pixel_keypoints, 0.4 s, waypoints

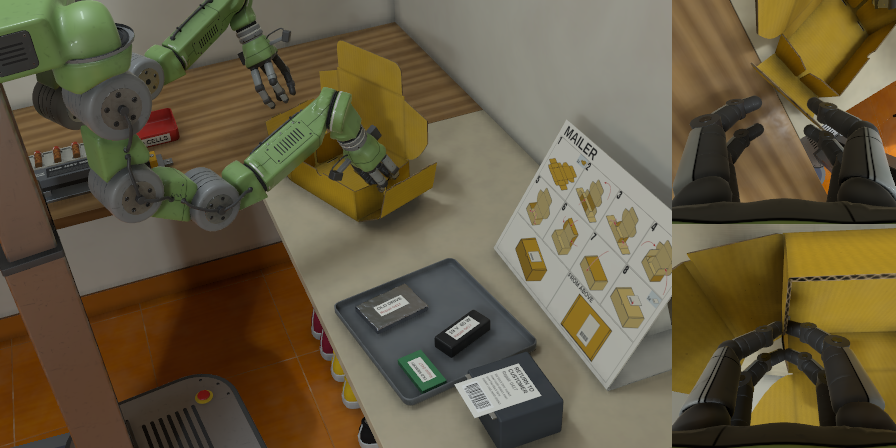R 104 -96 1915, 44 51 74, -63 -41 66, 0, tips 18 -6 146, 18 7 146, -18 5 145, -18 -5 145. L -130 -304 2099, 44 85 28, -20 40 -89, 50, tips 18 33 147, 18 -33 146, -18 -33 146, -18 33 146. Base. Camera 1134, -10 -80 -59

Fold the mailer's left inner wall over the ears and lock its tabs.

R524390502549440502543434502t500512494i500481490m500483491r500517491 L411250525443309521437314519t500500500i500501500m500501500r500499500 B500500500
